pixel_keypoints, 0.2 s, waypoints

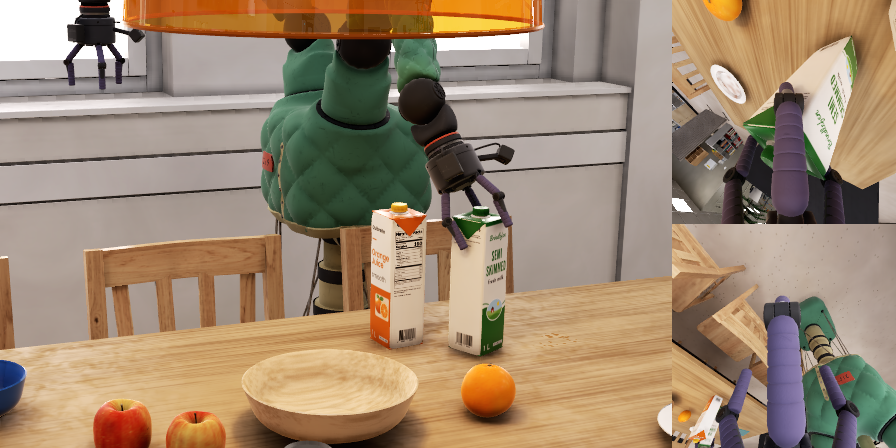R -509 -294 2394, -1 97 24, -36 -22 91, 102. L 242 16 1793, 42 89 -18, -61 42 68, 78. Camera 1372, 1 -97 -23

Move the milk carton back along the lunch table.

R260209501268299501258289501 L617399498629515497670479498
